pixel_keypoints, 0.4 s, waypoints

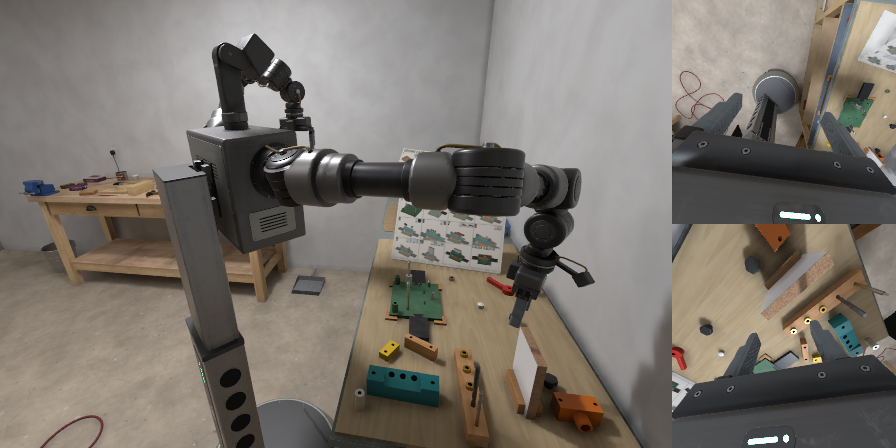R 409 196 733, -5 92 40, -65 28 -71, 70. L -146 -283 1270, 6 93 37, 93 8 -35, 110. Base. Camera 691, -5 -93 -37

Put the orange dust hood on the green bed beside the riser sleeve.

R753608404722660425737706393 L458340500477389500447389500 B500500500
